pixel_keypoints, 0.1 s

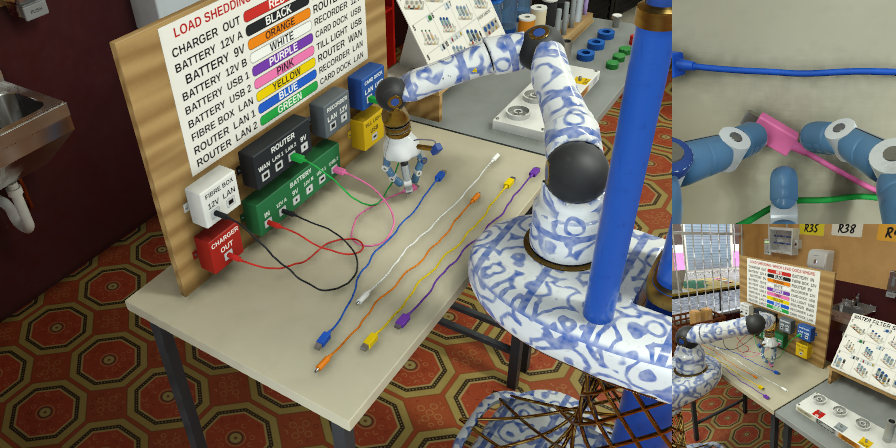R 173 -101 1696, 20 73 65, -83 48 -29, 25, tips 0 -20 146, 18 10 146, -18 10 146. Base. Camera 975, -8 -80 -60

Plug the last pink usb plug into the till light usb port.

R563378501578430502562445501t500500500i501501500m499500500 B500500500
